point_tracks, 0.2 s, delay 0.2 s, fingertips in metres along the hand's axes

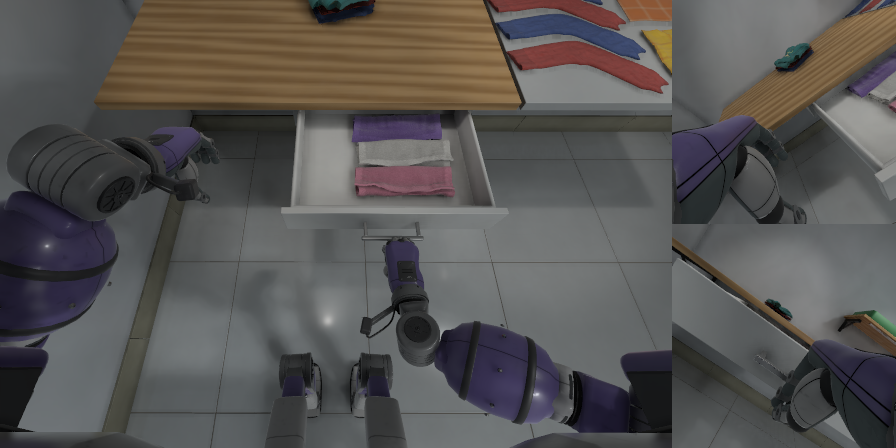R 120 62 628, 0 -11 99, 1 -99 -11, 0, tips 15 38 124, 21 48 125, 5 44 123, -13 51 122. L -224 -82 474, 0 33 95, -1 95 -33, 60, tips 15 -9 125, 21 -84 125, 4 -84 125, -12 -85 122. Base. Head 0 66. Camera 1262, 0 -41 -91
0: (399.2, 263.3, 0.508)
1: (387.0, 254.1, 0.629)
2: (387.3, 245.6, 0.627)
3 thumb: (0.015, 0.038, 0.124)
4 index: (0.021, 0.048, 0.125)
5 middle: (0.005, 0.044, 0.123)
6 ring: (-0.013, 0.051, 0.122)
10: (166.1, 131.4, 0.361)
11: (202.4, 197.0, 0.461)
12: (209.9, 155.9, 0.488)
13 thumb: (0.015, -0.009, 0.125)
14 index: (0.021, -0.084, 0.125)
15 middle: (0.004, -0.084, 0.125)
16 ring: (-0.012, -0.085, 0.122)
base: (0.000, 0.000, 0.000)
head: (0.001, 1.150)

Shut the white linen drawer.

0: (397.7, 243.3, 0.525)
1: (386.1, 238.7, 0.645)
2: (386.3, 230.1, 0.643)
3 thumb: (0.015, 0.044, 0.122)
4 index: (0.021, 0.049, 0.125)
5 middle: (0.004, 0.050, 0.125)
6 ring: (-0.013, 0.051, 0.121)
10: (166.6, 131.2, 0.362)
11: (202.7, 196.9, 0.463)
12: (210.3, 155.7, 0.489)
14 index: (0.021, -0.085, 0.125)
15 middle: (0.004, -0.085, 0.125)
head: (0.001, 1.149)
